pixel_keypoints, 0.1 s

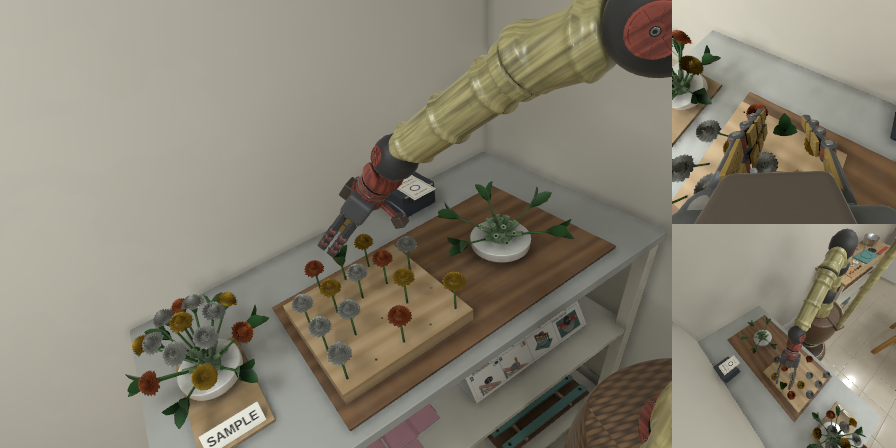R 3 28 947, -36 52 78, 49 -60 63, 58. Base. Camera 761, -20 -78 -59

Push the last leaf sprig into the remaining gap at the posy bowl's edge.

R522473501 B500500500
